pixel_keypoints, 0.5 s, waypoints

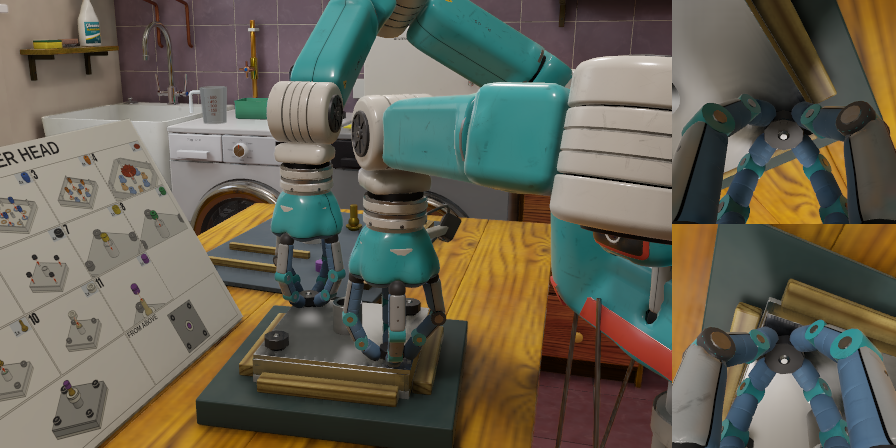R -33 82 846, 0 96 27, 79 16 -59, 18, tips 0 -15 123, 15 0 123, 0 16 122, -16 0 123. L 55 122 705, 0 96 27, 100 0 1, 19, tips 0 16 123, 17 0 123, 0 -16 123, -16 0 122. Base. Camera 383, -1 -96 -27

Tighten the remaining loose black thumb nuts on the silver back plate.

R470455499465598495479605504t500527482i466500472m500468475r534500474 L557508500567683498543682501t500477486i470499480m499533476r527499482 B500500500
